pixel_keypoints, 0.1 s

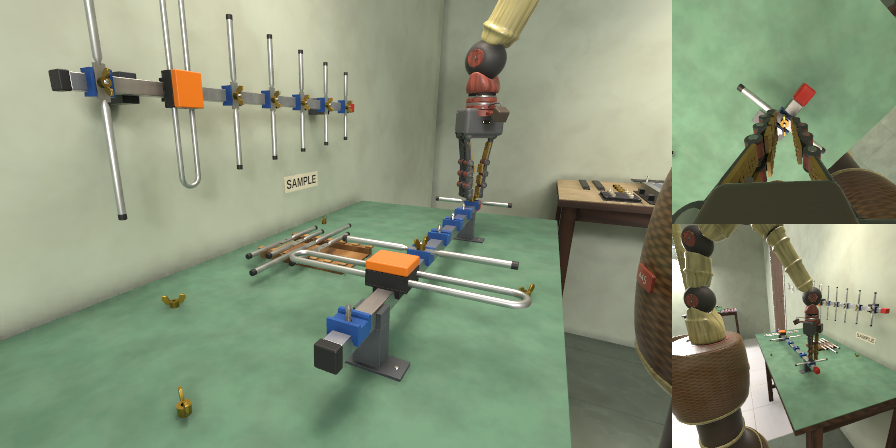R 318 -81 846, 0 96 26, 98 -5 18, 20. Base. Camera 246, 0 -97 -26

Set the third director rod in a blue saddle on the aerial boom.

R641368499626447498644446500 B500500500
